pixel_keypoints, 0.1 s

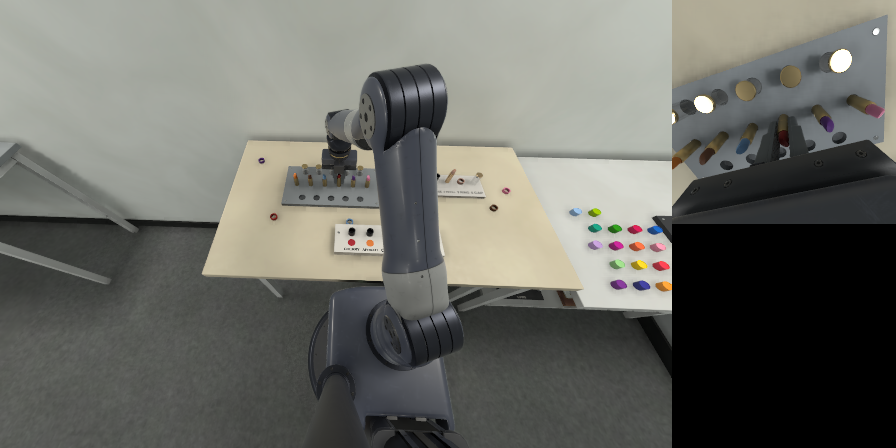R 11 -160 806, 0 50 87, 100 4 -2, 14. Base. Camera 664, 0 -50 -87

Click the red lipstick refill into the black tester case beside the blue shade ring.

R504386456499427462506427462 B500500500
